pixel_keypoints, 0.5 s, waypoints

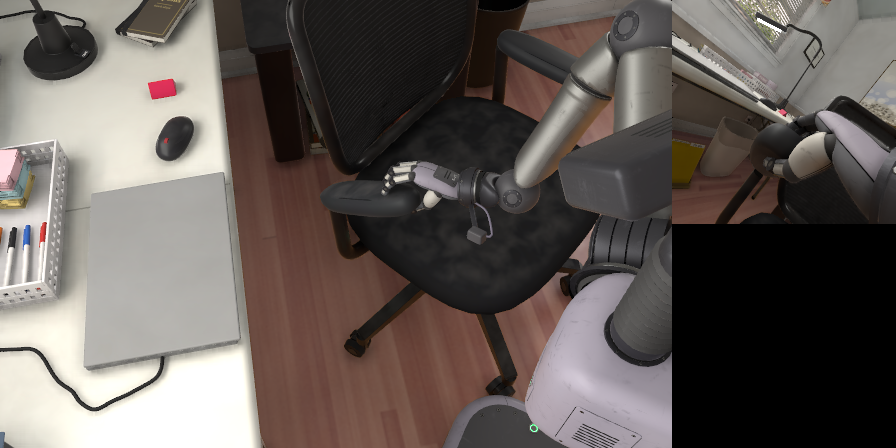R 106 -41 1146, -60 40 70, -70 -69 -20, 33, tips 13 20 104, 17 65 105, 3 65 104, -11 65 102. Camera 1658, -5 -57 -82

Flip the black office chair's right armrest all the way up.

R559328488543422478524404494t502529489i500482496m501491498r500497500
